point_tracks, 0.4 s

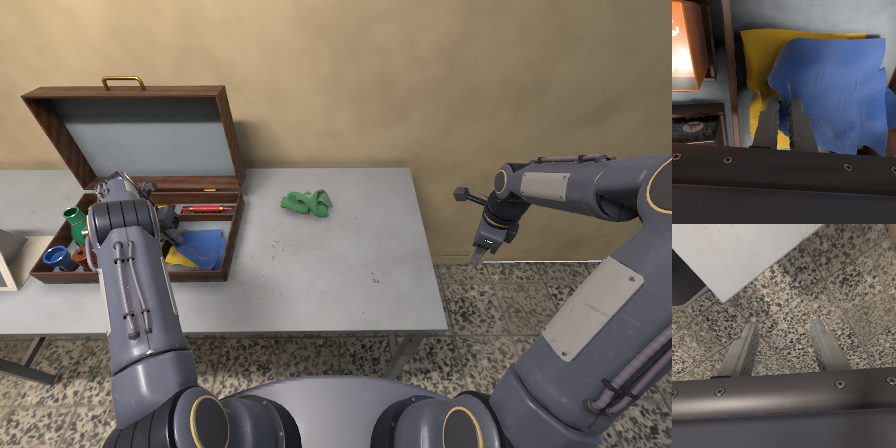R 336 63 724, 0 62 78, 50 -68 54, 50. L -481 47 915, 25 60 76, 97 -16 -20, 9. Base. Head 0 52. Camera 800, 0 -62 -79
0: (496.5, 217.5, 0.630)
1: (472.1, 260.3, 0.706)
2: (479.3, 239.1, 0.743)
10: (146.9, 214.0, 0.824)
11: (179.9, 237.9, 0.912)
12: (171.5, 239.4, 0.918)
base: (0.000, 0.000, 0.000)
head: (0.000, 0.901)

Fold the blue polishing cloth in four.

0: (496.6, 217.5, 0.630)
1: (472.1, 260.3, 0.706)
2: (479.3, 239.1, 0.743)
10: (146.6, 214.3, 0.826)
11: (179.1, 238.3, 0.915)
12: (171.8, 239.6, 0.920)
